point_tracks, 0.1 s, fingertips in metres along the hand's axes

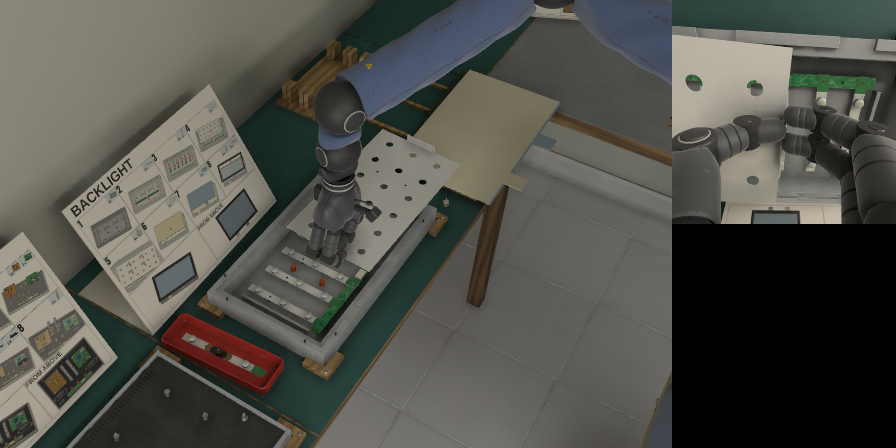R 4 53 1603, 0 69 72, -55 61 -58, 0, tips 0 -9 158, 15 9 160, -15 8 160. Base. Camera 1304, 0 -68 -74
0: (337.2, 207.2, 1.516)
1: (339.6, 247.2, 1.609)
2: (334.0, 253.7, 1.597)
3 thumb: (0.000, -0.009, 0.158)
4 index: (0.015, 0.009, 0.160)
5 middle: (-0.015, 0.008, 0.160)
base: (0.000, 0.000, 0.000)

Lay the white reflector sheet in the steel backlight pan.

0: (316.4, 222.4, 1.487)
1: (319.6, 262.4, 1.579)
2: (313.7, 269.0, 1.568)
3 thumb: (0.000, 0.008, 0.146)
4 index: (0.015, -0.006, 0.151)
5 middle: (-0.015, -0.006, 0.150)
